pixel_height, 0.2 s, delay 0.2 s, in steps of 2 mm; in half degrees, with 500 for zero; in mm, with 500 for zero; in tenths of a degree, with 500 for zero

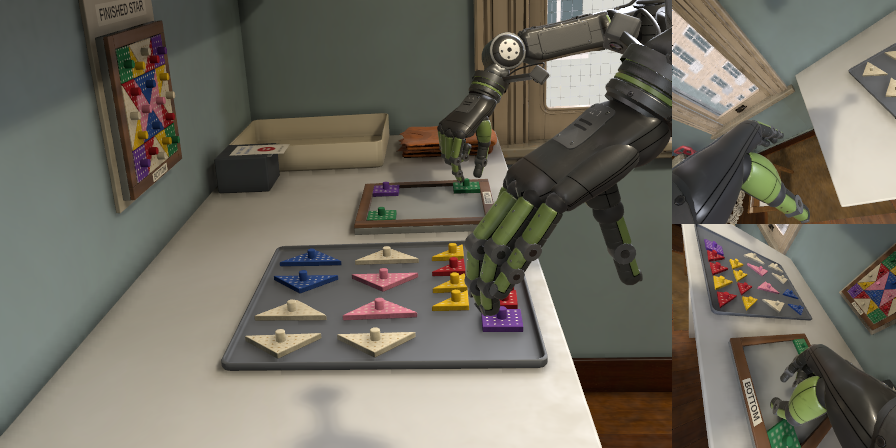R 208 397 1350, 0 100 0, -82 0 -58, 14, tips 15 26 124, 15 68 125, 7 44 73, -10 40 66, -21 39 59. L 150 252 552, 0 100 0, 99 0 11, 96, tips 15 12 123, 21 -106 124, 4 -106 125, -13 -107 122, -28 -104 102. Base. Camera 1223, -3 33 94, 100 8 0

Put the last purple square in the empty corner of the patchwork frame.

R474189417499493500501t500499500i500500500m500500500r500500500l499500500 L555278486500500500500 B500500500
